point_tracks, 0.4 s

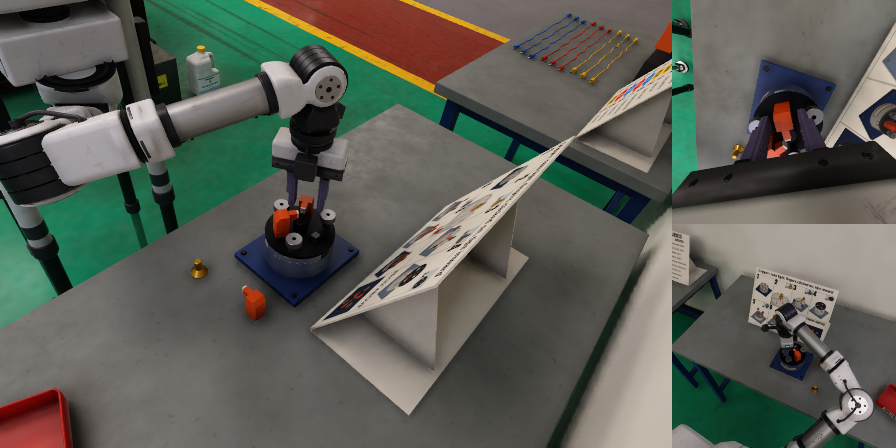R -50 -40 750, -11 70 70, 98 21 -5, 38. Base. Camera 1467, 12 -70 -71
0: (311.1, 140.1, 0.666)
1: (289.1, 195.6, 0.752)
2: (322.4, 202.7, 0.749)
base: (0.000, 0.000, 0.000)

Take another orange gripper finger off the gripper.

0: (311.4, 137.2, 0.662)
1: (297.4, 195.0, 0.747)
2: (314.6, 198.7, 0.746)
